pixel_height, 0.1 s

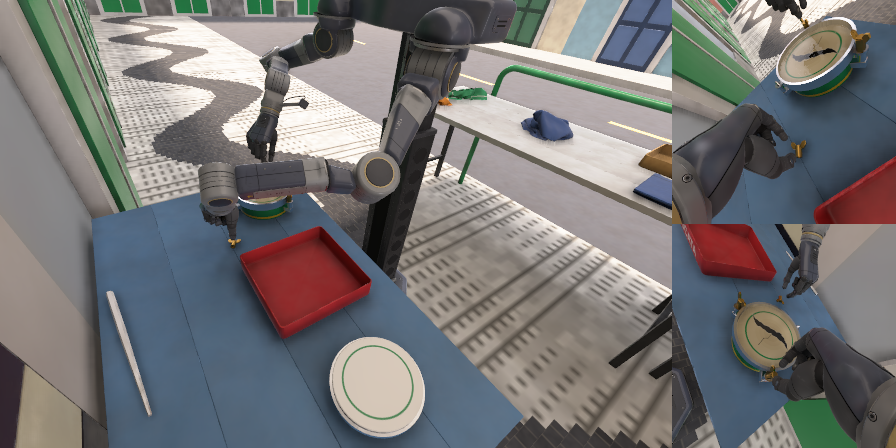R -185 473 870, 0 100 0, -35 0 -94, 6, tips 15 31 124, 15 62 125, 7 43 74, -10 40 66, -22 39 60. L -233 524 585, 0 100 -1, 44 -1 -90, 11, tips 15 -30 124, 15 -67 125, 6 -43 74, -10 -40 66, -21 -39 60. Base. Camera 577, 4 64 77, 100 -7 0

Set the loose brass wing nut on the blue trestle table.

R267160104500500500501t499500500i500501500m500500500r500500500l500500500 L230230054500467500494t501493499i501507499m500500498r500500499l500500498 B500500500
